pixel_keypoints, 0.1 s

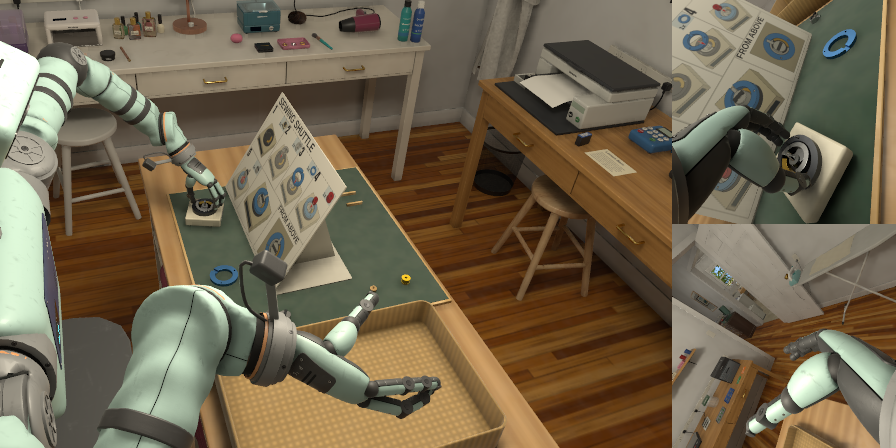R 61 115 596, 73 -26 63, 54 79 -30, 81, tips 13 -10 103, 18 89 104, 3 90 105. L -322 -53 1509, -6 77 63, -95 -24 20, 49, tips 12 -9 104, 18 -70 106, 3 -70 106. Base. Camera 979, 8 -78 -62

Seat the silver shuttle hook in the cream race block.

R467755500 L365405500355461501382472500t500501500i500499500m500499500 B500500500
